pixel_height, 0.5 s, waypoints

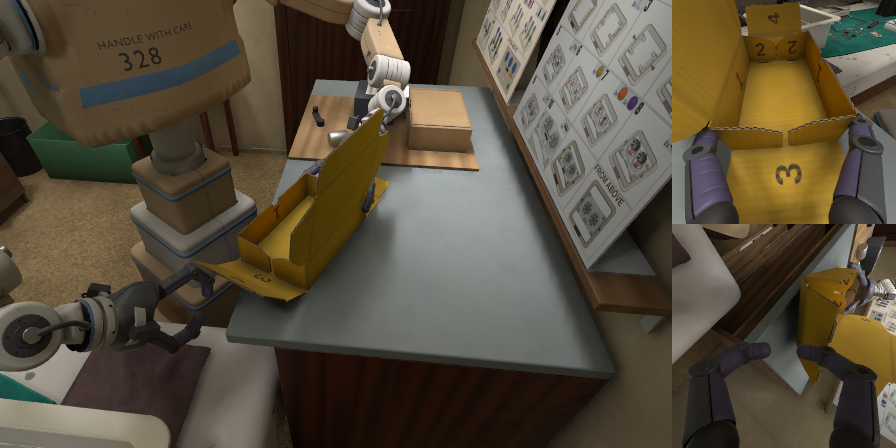R -187 483 357, 56 58 60, 32 -81 49, 27, tips 0 -22 130, 0 21 130. L -3 492 639, -49 47 -73, -83 0 56, 126, tips 0 79 144, 0 -78 143. Base. Camera 535, 0 67 74, 100 -1 0

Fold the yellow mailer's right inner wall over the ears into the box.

R209305046503500498501t500500500i500500499 L332194040500500499499t500459509i500542509
